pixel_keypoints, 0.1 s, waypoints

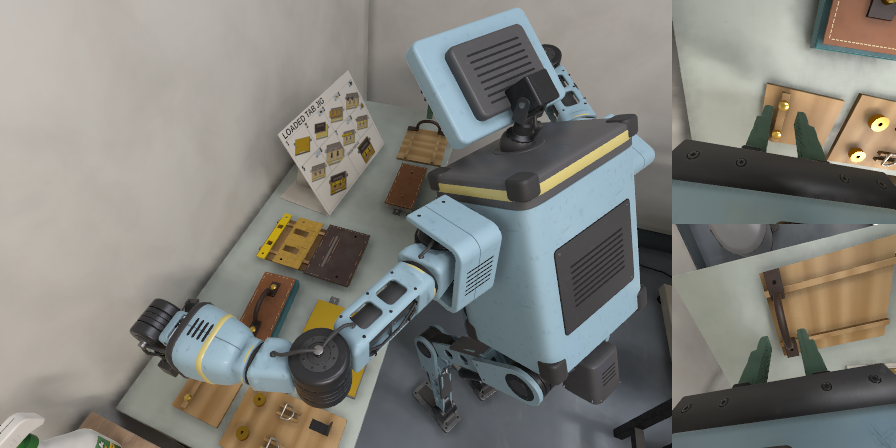R 351 -412 1401, 5 67 74, -35 70 -62, 34. L -307 320 834, 5 67 74, 92 26 -30, 29. Base. Camera 877, -4 -67 -74

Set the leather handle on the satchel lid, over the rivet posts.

R598290504595329504592341504 L341680500370721500352709500 B500500500
